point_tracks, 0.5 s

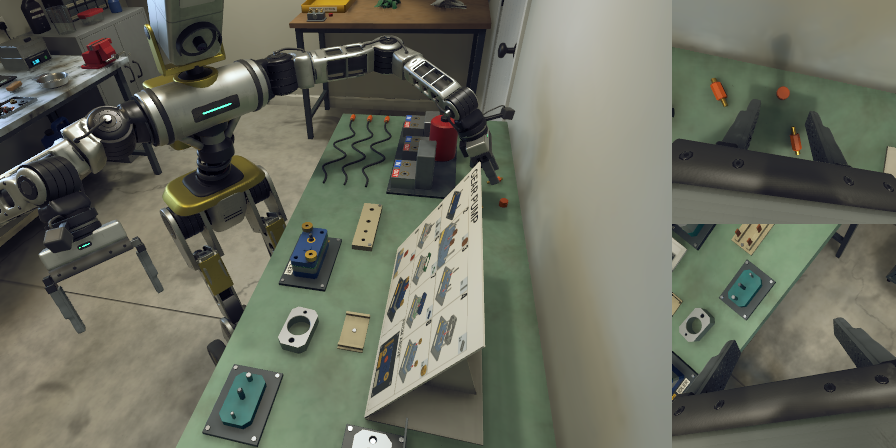R -341 125 649, 34 90 27, -80 43 -43, 110. L 405 -131 1060, 53 72 43, -26 63 -73, 54. Base. Camera 1558, -6 -76 -65
0: (79.5, 234.7, 0.617)
1: (158.8, 282.5, 0.677)
2: (74.3, 324.9, 0.621)
10: (474.5, 133.5, 1.008)
11: (492.8, 179.8, 1.033)
12: (492.5, 164.2, 1.087)
base: (0.000, 0.000, 0.000)

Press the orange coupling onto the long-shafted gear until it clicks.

0: (79.8, 234.9, 0.616)
1: (159.0, 282.7, 0.677)
2: (74.5, 325.1, 0.621)
10: (486.6, 157.5, 1.041)
11: (504.0, 203.0, 1.063)
12: (503.1, 184.6, 1.124)
